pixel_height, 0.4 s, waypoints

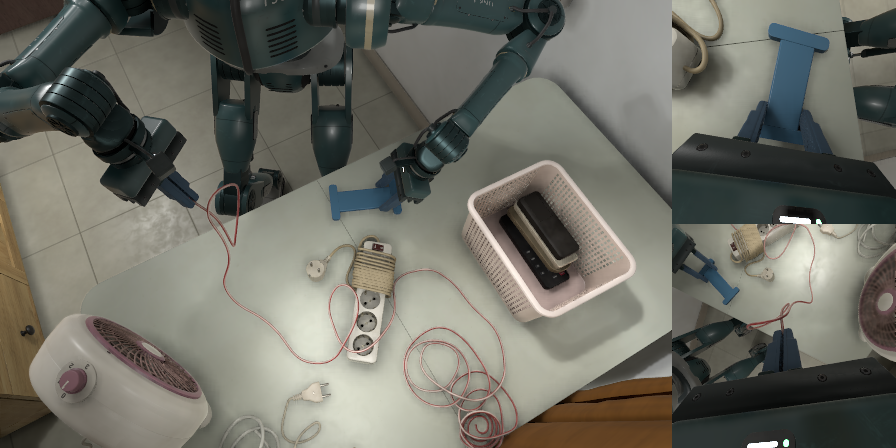R -231 625 316, 32 94 -11, -40 3 -92, 2. L 93 895 455, -47 88 -6, -11 1 99, 46. Camera 911, -1 92 40, 100 1 0

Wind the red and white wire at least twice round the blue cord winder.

R186196286527581490498 L383194016500500500490
